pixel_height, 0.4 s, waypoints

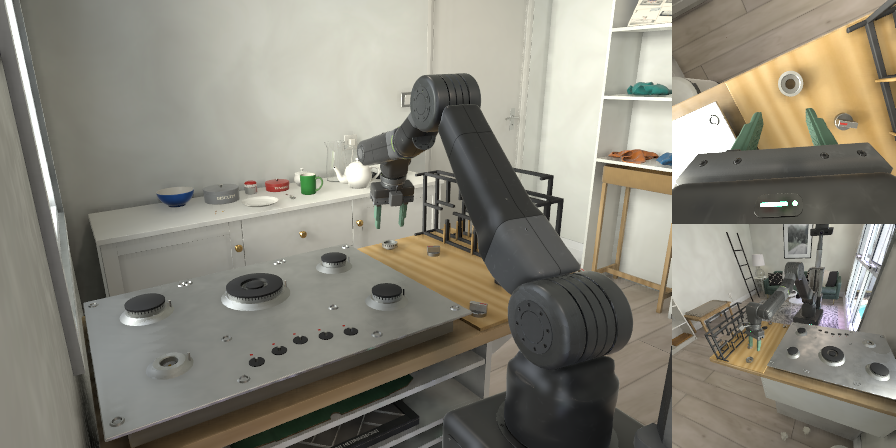R 135 415 1321, -5 97 25, 98 0 19, 58. Base. Camera 519, -1 30 95, 100 4 0

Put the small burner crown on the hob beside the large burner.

R389222087501494500500 B500500500
